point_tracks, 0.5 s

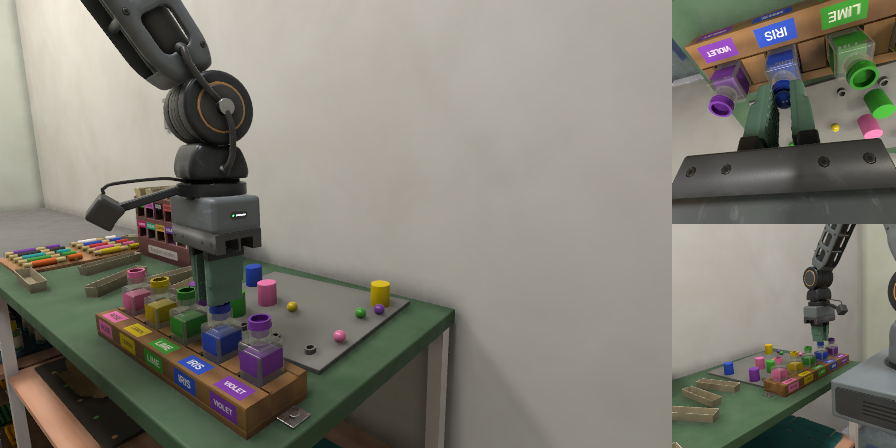R -129 71 420, 0 99 17, -72 -12 68, 15. Base. Camera 250, -1 -98 -18
0: (211.1, 177.7, 0.399)
1: (225.9, 291.3, 0.408)
2: (209.8, 284.0, 0.432)
base: (0.000, 0.000, 0.000)

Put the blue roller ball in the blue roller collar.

0: (210.6, 179.5, 0.400)
1: (229.3, 294.3, 0.404)
2: (207.3, 284.3, 0.437)
